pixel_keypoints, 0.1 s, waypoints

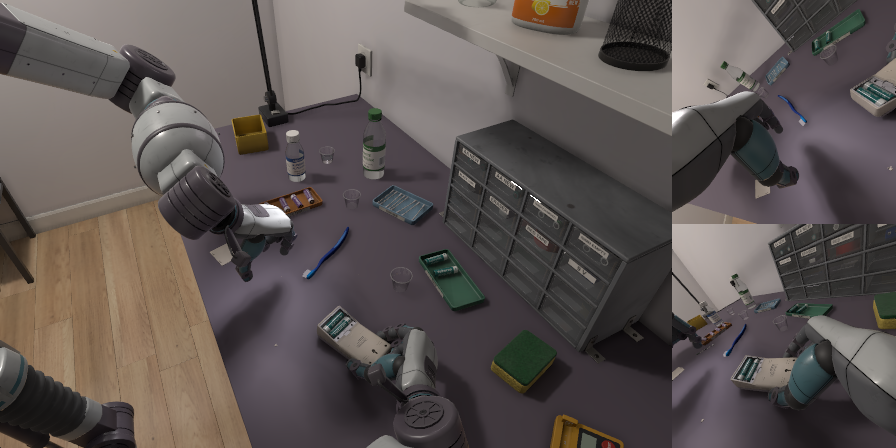R 63 221 795, -56 14 82, 67 -50 54, 38, tips 24 17 153, 23 95 155, 9 56 78. L -136 72 883, -13 66 74, -69 48 -55, 47, tips 21 -14 153, 21 -107 155, 9 -54 93. Camera 703, -3 -76 -65

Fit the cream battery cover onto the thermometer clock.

R583700502526702507542677496t501536492i503468492m500500500 L423497523406553537426535524t500488500i500515500m500500500
